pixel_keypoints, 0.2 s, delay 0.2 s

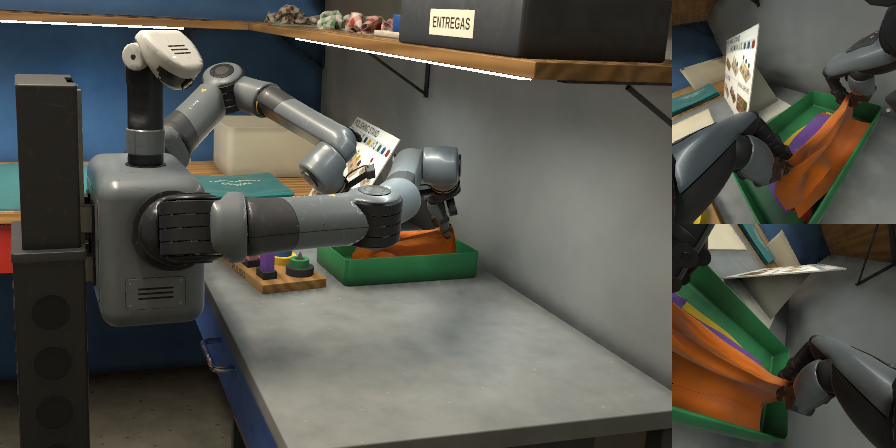R 235 18 1861, 27 88 40, -11 -39 92, 0, tips 13 39 122, 24 50 125, 6 58 121, -14 43 56. L 65 31 1811, 35 91 22, -10 27 -96, 0, tips 12 -44 121, 24 -53 126, 6 -61 121, -14 -43 56. Base. Camera 549, 5 -97 -24

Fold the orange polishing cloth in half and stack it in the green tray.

R594437503607513502605508502t507525488i498481491m500497499r500500500 L509443503528522502529518502t509475487i498522490m500503499r500501501 B500500500
